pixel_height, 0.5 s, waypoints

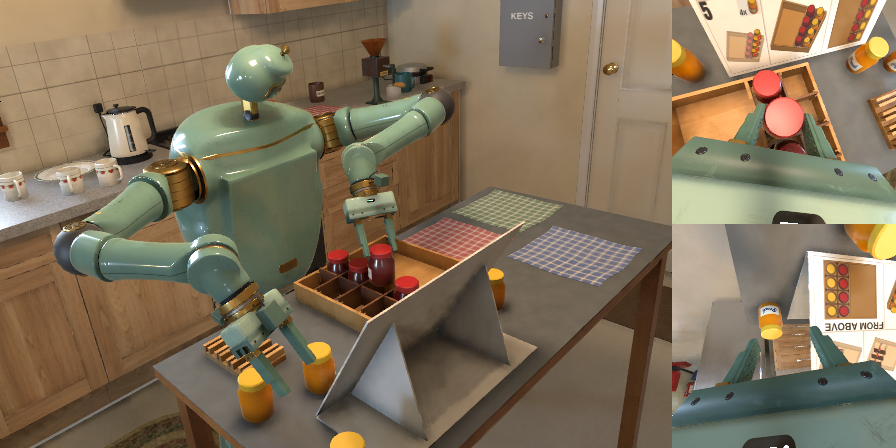R -114 561 719, 52 82 -26, 45 0 89, 70. L 47 568 1131, 15 81 -57, -97 1 -24, 51. Base. Camera 716, -4 40 91, 100 9 0

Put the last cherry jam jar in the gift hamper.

R294370156 L379253137500500500490 B500500500
